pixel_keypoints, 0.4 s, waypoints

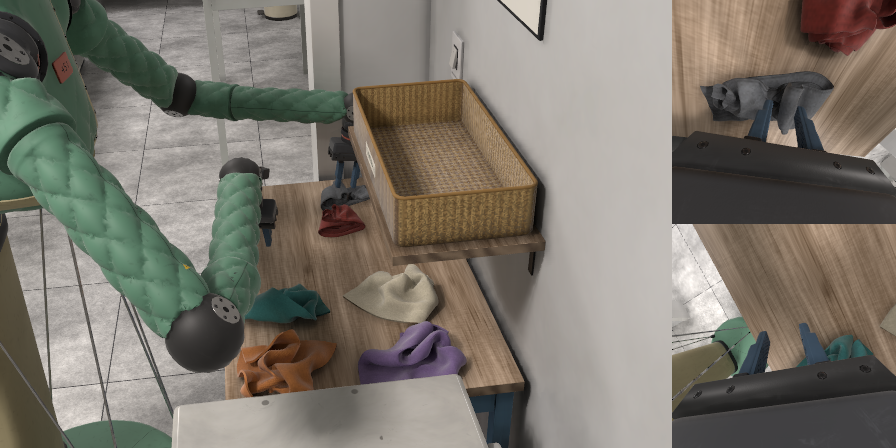R -175 34 1828, 7 59 80, 99 4 -13, 43. L 26 -109 2186, -15 87 47, -95 0 -30, 32. Base. Camera 1871, -3 -85 -52

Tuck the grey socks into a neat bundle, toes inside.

R412472500 L519365494505430495528424498 B500500500
